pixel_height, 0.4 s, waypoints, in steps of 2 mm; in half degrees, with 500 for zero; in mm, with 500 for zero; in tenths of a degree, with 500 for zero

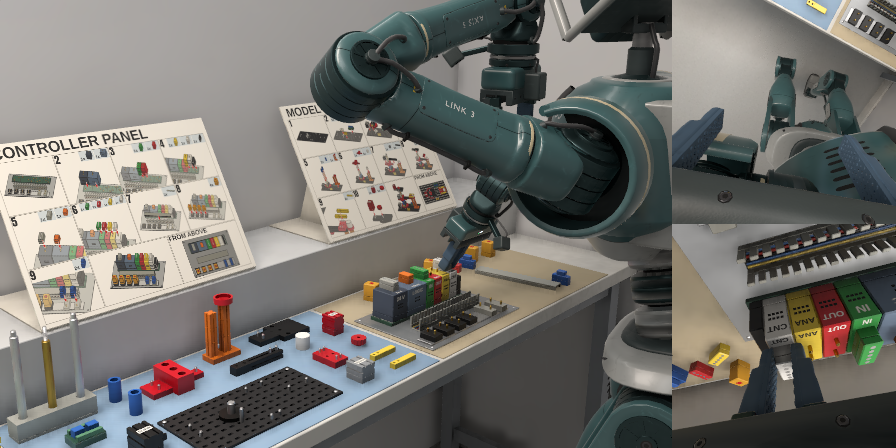R 229 533 1577, -36 87 35, -70 0 -71, 15. L 243 221 1140, 0 100 0, 53 0 85, 110. Base. Camera 1416, 0 28 96, 100 0 0

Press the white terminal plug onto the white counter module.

R448260444500500500515 L507151598 B500500500
